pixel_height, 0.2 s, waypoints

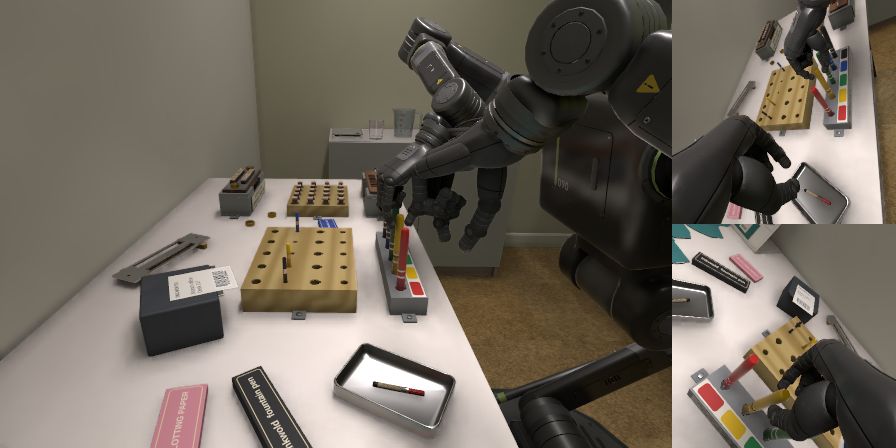R 118 257 637, 0 100 -1, -95 0 -31, 9, tips 15 30 124, 16 64 126, 6 44 74, -10 40 66, -21 39 59. L 138 179 397, 0 100 0, 57 0 -82, 5, tips 16 -32 124, 16 -62 125, 7 -43 75, -10 -40 66, -22 -39 60. Base. Camera 402, 0 39 92, 100 -1 0

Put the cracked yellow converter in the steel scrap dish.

R399219145501558500501t500500500i500500500m500500500r500500500l500500500 L455235223500500500501t500500500i500500500m500500499r500499500l501500499 B500500500
